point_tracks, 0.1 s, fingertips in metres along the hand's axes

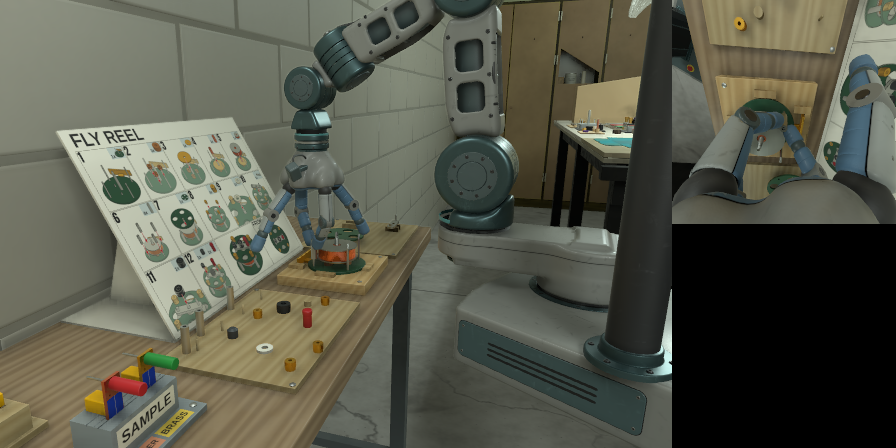R -41 26 899, 1 97 25, -50 -21 84, 6, tips 0 -13 157, 108 0 150, 0 12 158, -107 0 150. Base. Camera 317, -1 -97 -25
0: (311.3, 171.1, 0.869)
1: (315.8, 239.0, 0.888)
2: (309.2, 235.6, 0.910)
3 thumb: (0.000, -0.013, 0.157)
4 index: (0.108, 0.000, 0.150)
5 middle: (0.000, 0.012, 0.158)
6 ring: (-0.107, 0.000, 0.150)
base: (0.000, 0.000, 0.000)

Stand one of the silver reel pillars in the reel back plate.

0: (311.5, 179.7, 0.873)
1: (315.1, 246.7, 0.894)
2: (310.0, 244.0, 0.911)
3 thumb: (0.000, -0.009, 0.156)
5 middle: (0.000, 0.005, 0.155)
6 ring: (-0.108, 0.000, 0.150)
base: (0.000, 0.000, 0.001)
